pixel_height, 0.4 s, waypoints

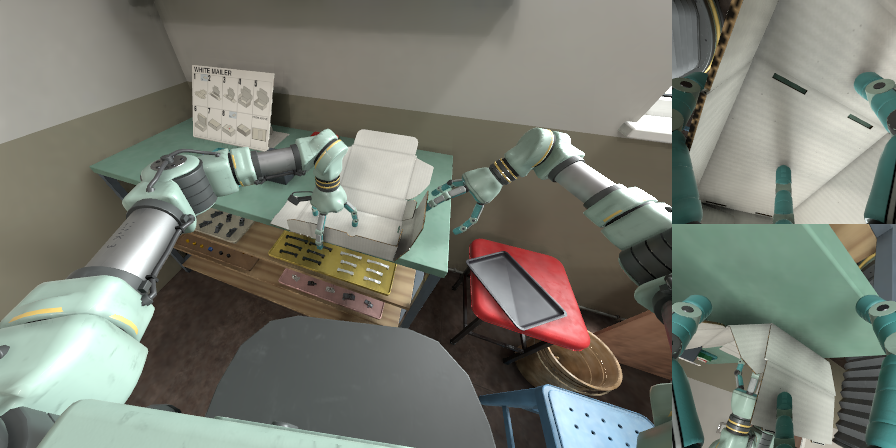R 293 427 464, -59 80 9, -12 2 -99, 135, tips 0 -75 147, 65 37 147, -66 39 146. L -18 479 450, 1 100 2, -63 -1 78, 130, tips 0 73 147, 63 -37 147, -63 -37 147. Base. Head 7 46. Camera 494, 0 72 69, 100 0 0

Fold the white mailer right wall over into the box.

R434202064499476505501t500500500i500500500m499498500 L329227007498501502485t500496501i498501501m505502501 B500500500
